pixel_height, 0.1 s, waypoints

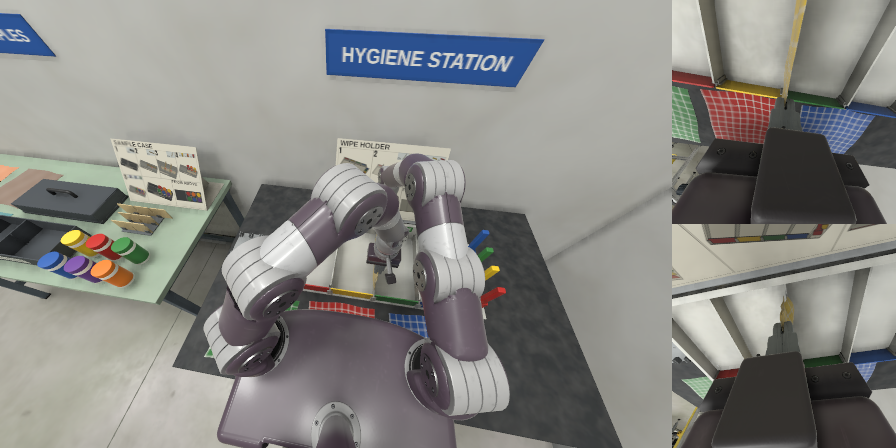R 168 699 512, 1 100 -1, 99 -1 -15, 3. L 141 697 311, -1 100 0, 99 1 -16, 2. Base. Camera 868, 0 82 58, 100 0 0

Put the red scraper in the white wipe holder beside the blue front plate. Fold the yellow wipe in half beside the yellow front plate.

R377221159500501500502 L376269159500500500498 B501501500
